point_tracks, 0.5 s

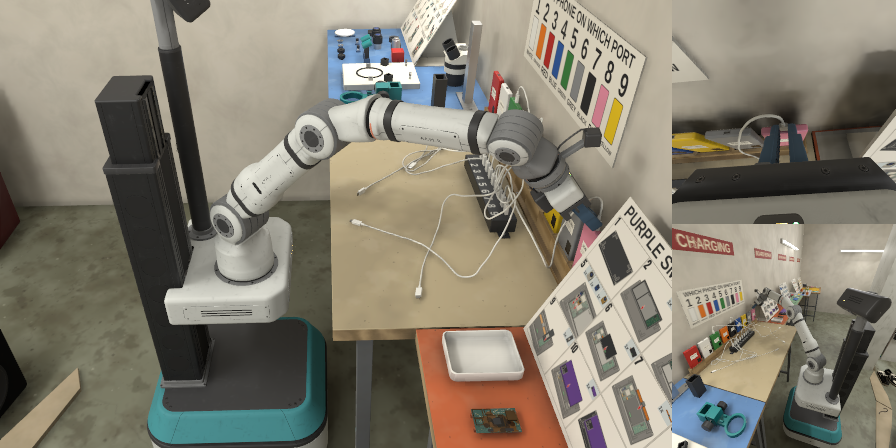R 439 -8 1007, 71 57 41, 1 58 -82, 11. Base. Camera 772, -1 -81 -59
0: (551.1, 176.7, 0.957)
1: (586.8, 213.5, 1.019)
2: (593.4, 223.7, 0.994)
base: (0.000, 0.000, 0.000)

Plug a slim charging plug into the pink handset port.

0: (554.4, 176.7, 0.955)
1: (586.4, 212.2, 1.025)
2: (596.2, 227.5, 0.988)
